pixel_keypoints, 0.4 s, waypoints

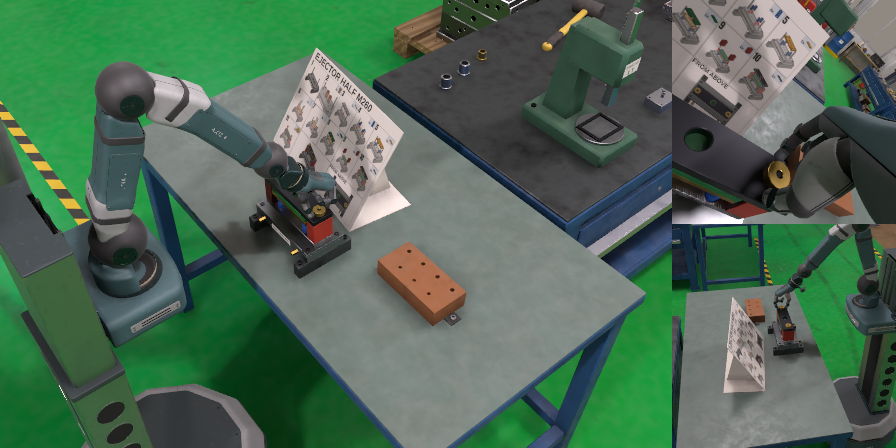R -40 -35 1743, 1 69 72, 90 -32 30, 17, tips 11 25 124, 21 70 125, 6 43 72. Base. Camera 1411, -1 -69 -72

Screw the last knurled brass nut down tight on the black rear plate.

R481419500478479501486474498t495518499i506482497m500500499 B500500500
